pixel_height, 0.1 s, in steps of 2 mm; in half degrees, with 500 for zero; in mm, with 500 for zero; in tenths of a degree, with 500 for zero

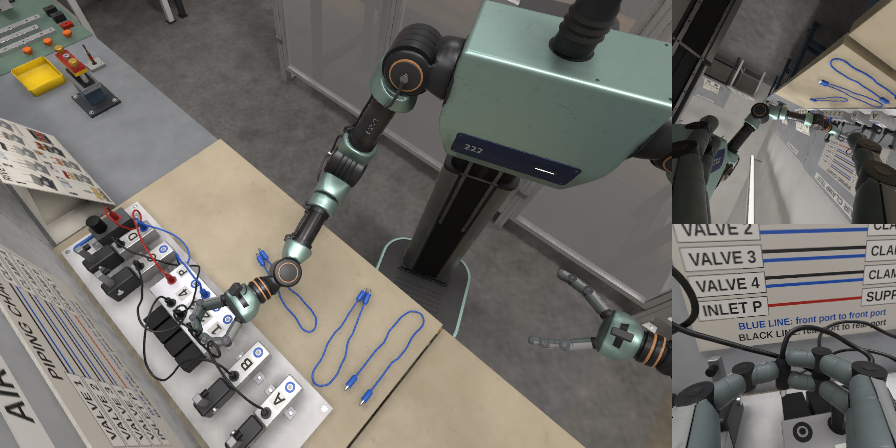R -285 810 196, -77 -3 -64, -64 3 77, 6, tips 0 -13 130, 12 10 131, -12 10 131. L 457 723 233, -75 35 57, -45 36 -82, 126, tips 0 75 145, 12 -74 147, -12 -74 147. Base. Camera 1780, 2 86 51, 100 -2 0

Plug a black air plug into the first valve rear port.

R194335473506526495494t500519486i500485490m500483490 L550307529500500500500 B500500500
